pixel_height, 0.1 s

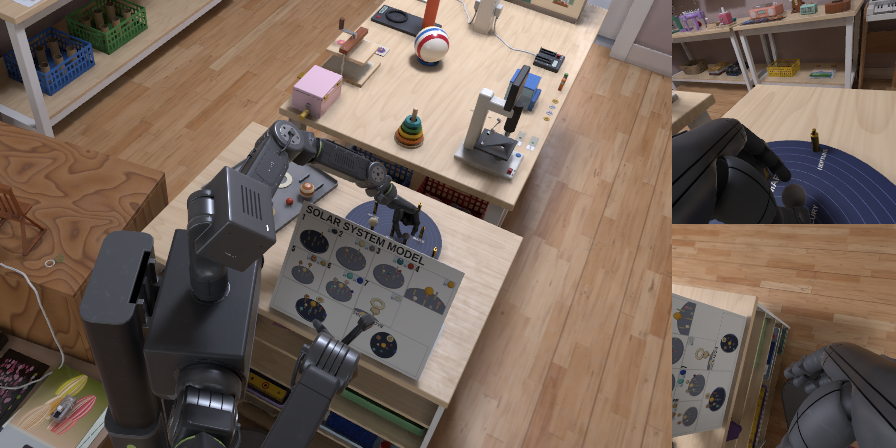R 88 986 613, -27 47 84, 53 80 -28, 81, tips 13 -10 103, 18 89 104, 3 90 105, -11 90 102, -24 88 86. L 330 1376 1227, 14 88 -46, -96 0 -28, 14, tips 12 -21 105, 13 -58 105, 6 -36 59, -9 -34 53, -18 -32 48. Base. Camera 1444, 7 74 67, 100 -10 0

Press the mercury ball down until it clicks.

R330344458t500500500i500500500m500500500r500500500l500500500 L406228083500500500492t500494500i500504500m500500503r500500501l500500501 B500500500
